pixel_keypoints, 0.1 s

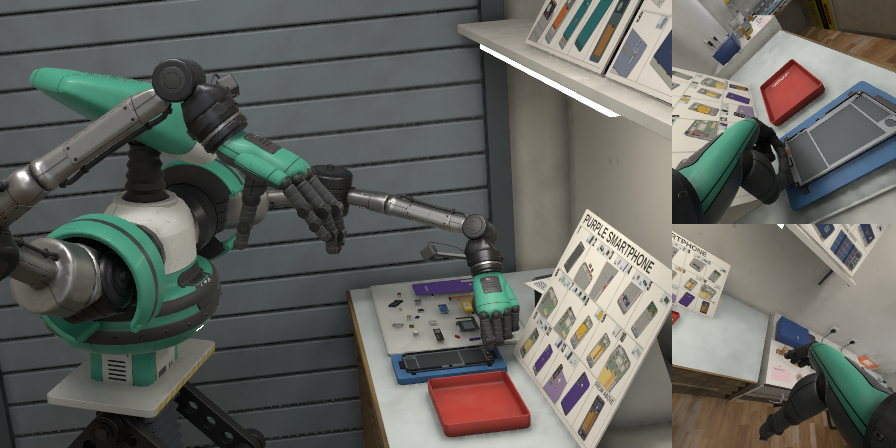R -56 18 1252, 9 96 27, 97 -1 -26, 96, tips 15 -12 123, 21 106 124, 4 106 125, -13 107 122, -28 104 102. L 280 229 1958, 9 96 26, -7 -26 96, 0, tips 18 -40 106, 19 -51 108, 6 -43 73, -10 -40 65, -22 -39 59. Base. Camera 1650, -9 -96 -27

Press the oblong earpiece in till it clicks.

R441372500 L647601502650690502652696502t501498499i500502499m500500497r500500497l501500498
